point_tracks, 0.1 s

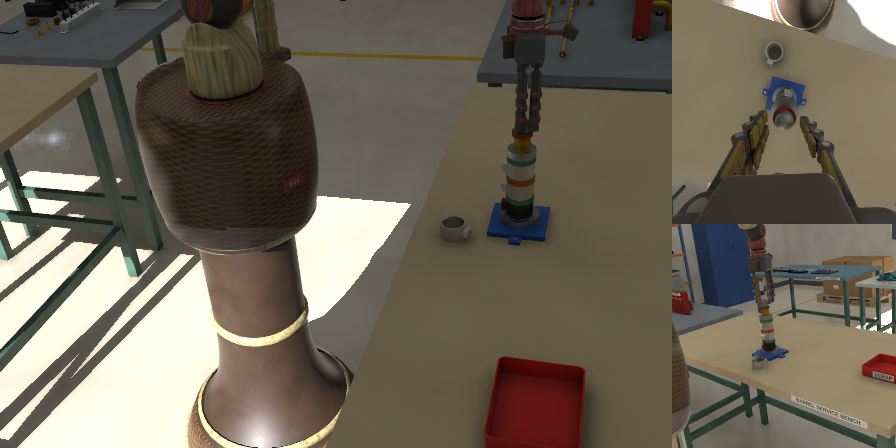R 372 -216 1571, 9 83 55, 0 -55 84, 52. Base. Camera 978, -9 -83 -55
0: (525.2, 56.9, 1.506)
1: (526.4, 122.2, 1.541)
2: (519.3, 106.5, 1.601)
base: (0.000, 0.000, 0.000)

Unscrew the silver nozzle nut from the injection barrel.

0: (525.1, 61.8, 1.512)
1: (526.1, 126.0, 1.550)
2: (519.6, 111.7, 1.604)
